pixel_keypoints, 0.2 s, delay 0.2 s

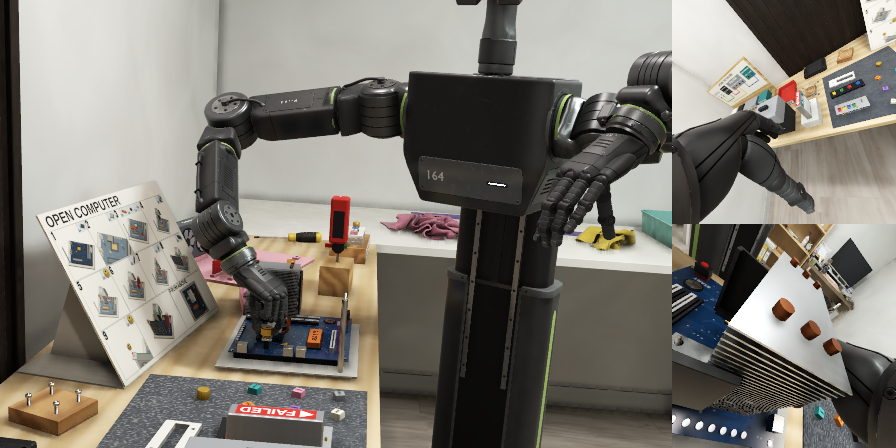R -121 183 1320, -6 98 19, 95 12 -28, 7, tips 9 25 105, 15 53 105, 6 37 59, -8 34 53, -18 34 48. L 272 10 848, -7 98 20, 89 -3 45, 81, tips 13 10 103, 18 -89 104, 3 -90 105, -11 -90 102, -24 -88 86. Base. Camera 513, 6 -98 -20

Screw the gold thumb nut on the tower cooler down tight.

R434555500422650501440655499t504495499i496506500l500500500 L752354500 B500500500
